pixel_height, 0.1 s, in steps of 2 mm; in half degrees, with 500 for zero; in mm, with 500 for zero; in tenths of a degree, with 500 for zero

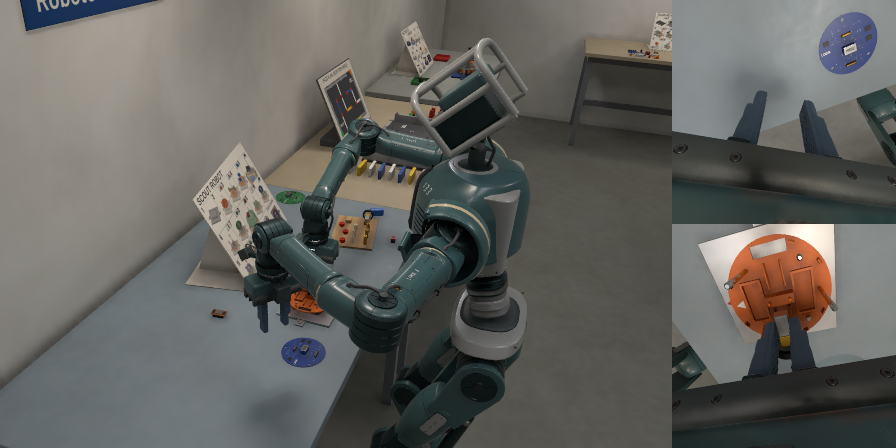R -23 896 1349, 1 100 2, -94 0 33, 13. L -101 796 1034, 1 100 0, 83 -1 56, 37. Base. Camera 1819, 2 48 88, 100 -4 0

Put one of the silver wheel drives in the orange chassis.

R314280459500499500487 L273321511 B500500500
